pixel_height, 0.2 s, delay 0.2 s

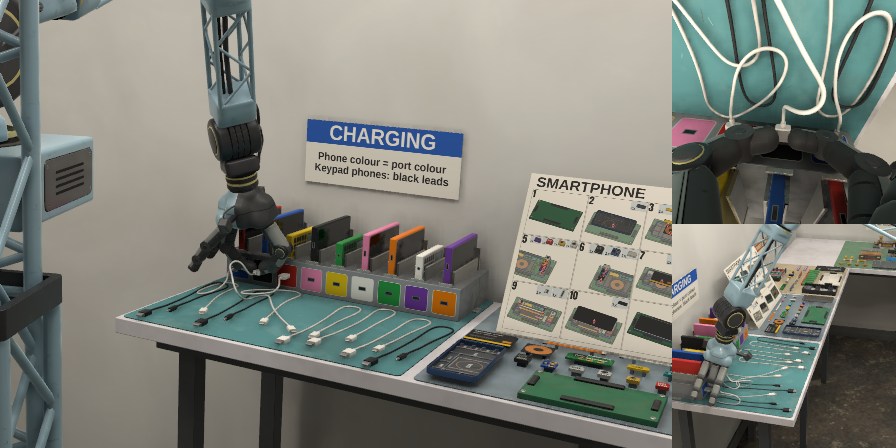R -130 459 1780, 17 96 21, -90 7 42, 8, tips 0 -17 159, 30 126 155, 0 14 161, -30 126 156. Camera 495, 1 20 98, 100 -5 0

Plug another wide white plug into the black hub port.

R258268037500499502492t500521486i500500500m500468476r500500500
